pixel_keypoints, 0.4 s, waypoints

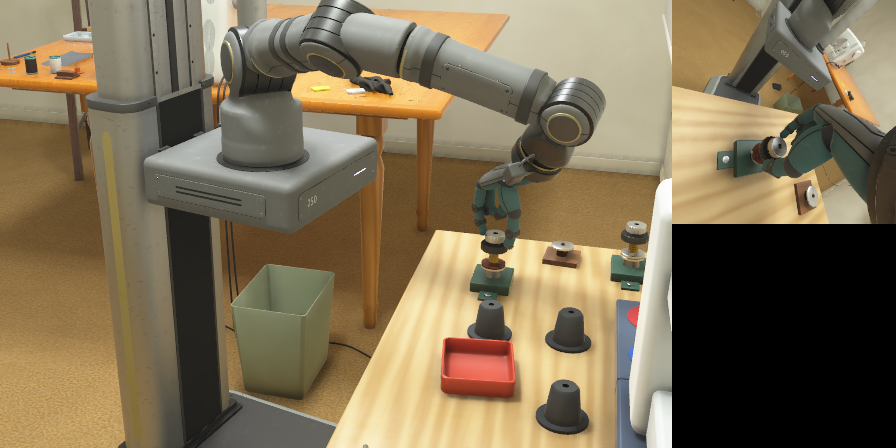R 212 13 1194, 1 93 38, -51 -32 80, 24, tips 13 14 105, 13 65 105, 6 37 62. Base. Camera 544, 0 -92 -38

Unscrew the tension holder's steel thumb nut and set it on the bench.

R663383499652521499661503500t500500500i500499500m500500499
